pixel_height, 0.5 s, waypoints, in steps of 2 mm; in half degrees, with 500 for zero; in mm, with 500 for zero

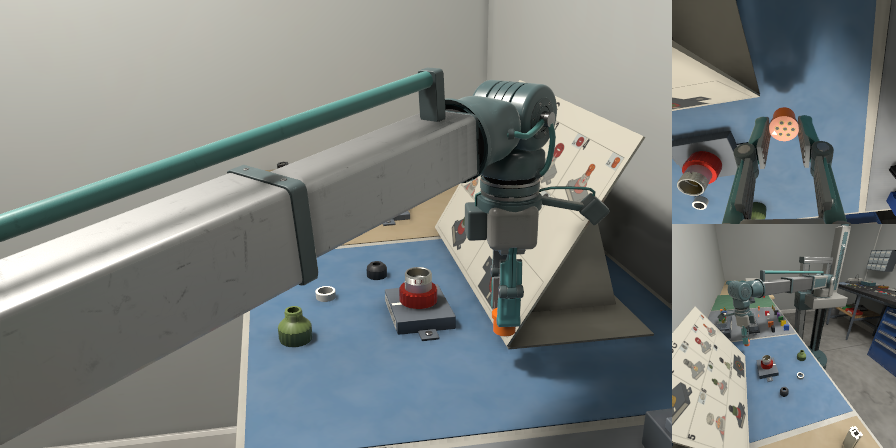R 177 385 697, 0 100 0, -5 0 -100, 28. Camera 1348, -2 36 93, 100 6 0

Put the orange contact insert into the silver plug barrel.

R440253495500384500491
